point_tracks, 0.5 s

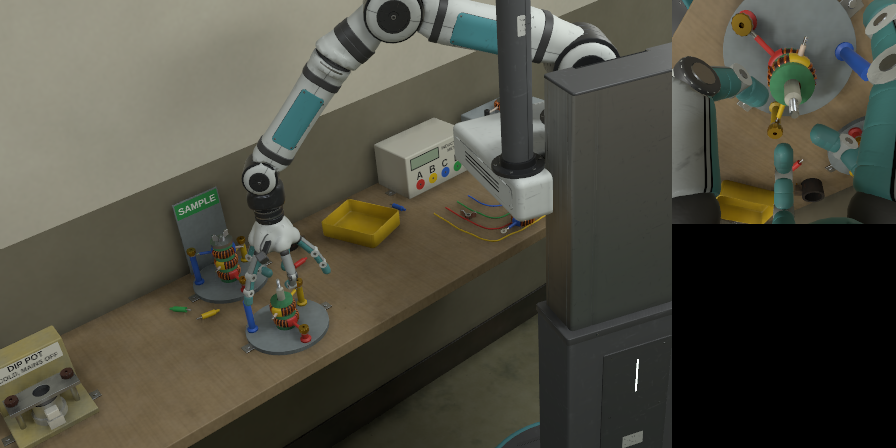R -113 114 1701, 13 85 51, -46 -41 79, 48, tips 0 -33 136, 90 -29 145, 19 25 133, -19 25 133, -89 -29 145. Base. Camera 1078, -14 -85 -51
0: (271.7, 229.1, 1.639)
1: (288.1, 284.7, 1.674)
2: (275.0, 269.9, 1.728)
3: (0.000, -0.033, 0.136)
4: (0.090, -0.029, 0.145)
5: (0.019, 0.025, 0.133)
6: (-0.019, 0.025, 0.133)
7: (-0.089, -0.029, 0.145)
base: (0.000, 0.000, 0.000)

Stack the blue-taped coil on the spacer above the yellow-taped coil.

0: (296.4, 203.6, 1.644)
1: (313.1, 260.1, 1.676)
2: (298.2, 245.1, 1.734)
3: (0.000, -0.034, 0.136)
4: (0.111, -0.036, 0.131)
5: (0.021, 0.028, 0.136)
6: (-0.020, 0.028, 0.136)
7: (-0.109, -0.036, 0.132)
